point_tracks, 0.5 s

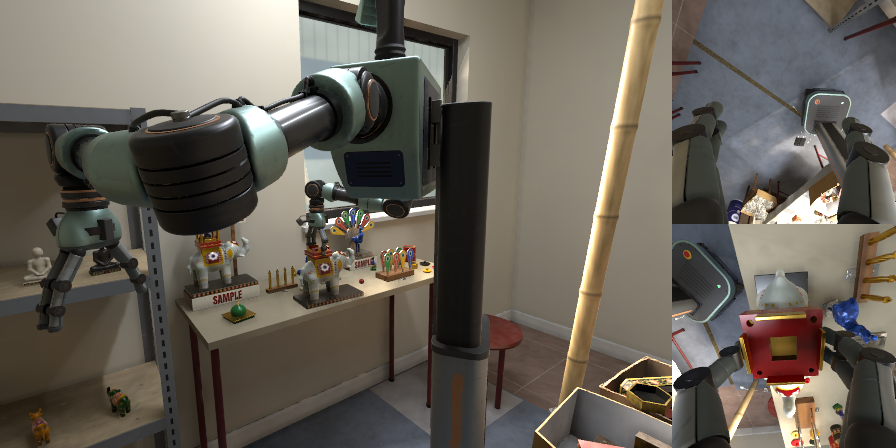R -71 99 1441, 2 98 18, -51 -15 85, 74, tips 0 -46 146, 12 45 147, -12 45 147. L -371 121 583, 2 98 18, 37 -17 91, 126, tips 0 75 145, 12 -74 147, -12 -74 147. Base. Camera 550, -2 -98 -17
0: (315.9, 218.2, 1.419)
1: (322.5, 251.1, 1.401)
2: (311.3, 246.2, 1.481)
3: (0.000, -0.046, 0.146)
4: (0.012, 0.045, 0.147)
5: (-0.012, 0.045, 0.147)
10: (88.8, 224.9, 0.561)
11: (138.9, 284.8, 0.649)
12: (49.2, 318.9, 0.516)
13: (0.000, 0.075, 0.145)
14: (0.012, -0.074, 0.147)
15: (-0.012, -0.074, 0.147)
base: (0.000, 0.000, 0.000)

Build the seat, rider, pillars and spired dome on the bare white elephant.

0: (315.8, 219.6, 1.420)
1: (322.3, 252.6, 1.402)
2: (311.3, 247.6, 1.481)
3: (0.000, -0.047, 0.145)
10: (88.4, 225.1, 0.561)
11: (138.6, 285.0, 0.649)
12: (48.8, 319.1, 0.516)
